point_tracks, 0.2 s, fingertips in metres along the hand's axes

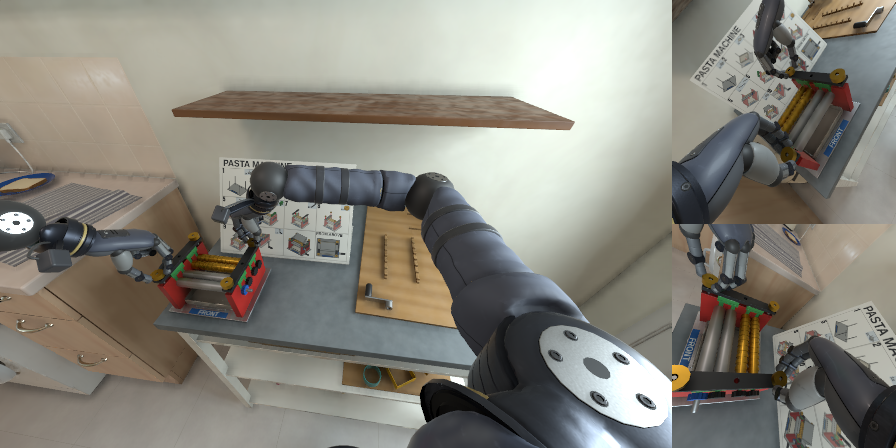R -218 42 587, 0 78 62, -81 -36 45, 18, tips 14 29 124, 23 63 125, 6 62 125, -10 42 56, -22 41 51. L -401 108 504, 0 78 62, -58 50 -64, 18, tips 15 -30 124, 23 -63 125, 5 -62 125, -10 -43 56, -22 -42 51. Base. Head -33 39. Camera 541, 0 -78 -63
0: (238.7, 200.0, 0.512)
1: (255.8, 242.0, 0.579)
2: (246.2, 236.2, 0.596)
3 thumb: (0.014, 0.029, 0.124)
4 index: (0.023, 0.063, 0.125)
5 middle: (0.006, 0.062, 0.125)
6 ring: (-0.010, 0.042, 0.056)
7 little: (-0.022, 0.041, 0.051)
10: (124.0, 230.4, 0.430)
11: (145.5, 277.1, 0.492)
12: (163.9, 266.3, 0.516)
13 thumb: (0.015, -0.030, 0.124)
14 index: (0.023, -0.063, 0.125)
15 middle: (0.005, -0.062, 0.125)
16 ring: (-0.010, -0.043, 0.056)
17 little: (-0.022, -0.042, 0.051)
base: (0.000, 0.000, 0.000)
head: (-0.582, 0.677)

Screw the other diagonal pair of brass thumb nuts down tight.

0: (238.2, 199.9, 0.513)
1: (251.6, 241.7, 0.580)
2: (249.4, 236.3, 0.596)
3 thumb: (0.016, 0.039, 0.122)
4 index: (0.023, 0.059, 0.124)
5 middle: (0.006, 0.058, 0.123)
6 ring: (-0.010, 0.043, 0.056)
7 little: (-0.022, 0.042, 0.051)
10: (124.2, 230.5, 0.430)
11: (149.0, 273.6, 0.500)
12: (161.1, 269.6, 0.509)
13 thumb: (0.015, -0.040, 0.121)
14 index: (0.022, -0.057, 0.123)
15 middle: (0.005, -0.057, 0.123)
17 little: (-0.021, -0.041, 0.052)
head: (-0.580, 0.677)
